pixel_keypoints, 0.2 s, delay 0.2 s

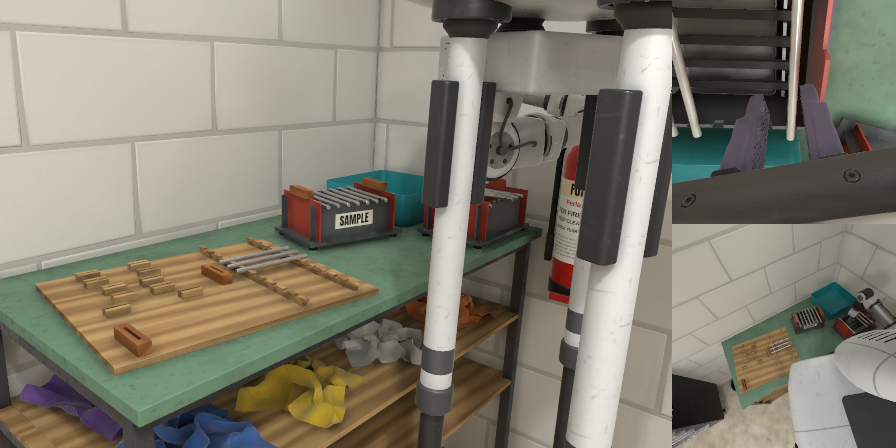R 317 -127 1450, -2 96 26, -45 22 -86, 26. Base. Camera 413, 2 -97 -26

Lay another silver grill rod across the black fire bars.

R589357461586430464586435460 B500500500
